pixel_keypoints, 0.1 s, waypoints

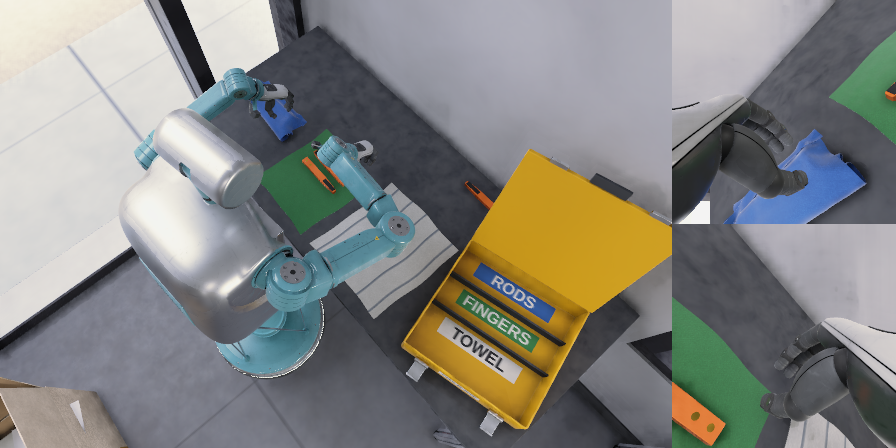R 80 -184 1452, 9 43 90, 75 -62 22, 34, tips 15 23 124, 21 71 125, 4 71 126. L -181 -370 1517, 4 39 92, -82 54 -19, 36, tips 15 -21 124, 21 -72 126, 4 -73 125. Base. Camera 1339, -4 -39 -92

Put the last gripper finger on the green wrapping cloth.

R542383488535423489547408489t500500500i500500500m500500500 L438295500436338500453323501t500500500i500500500 B500499499
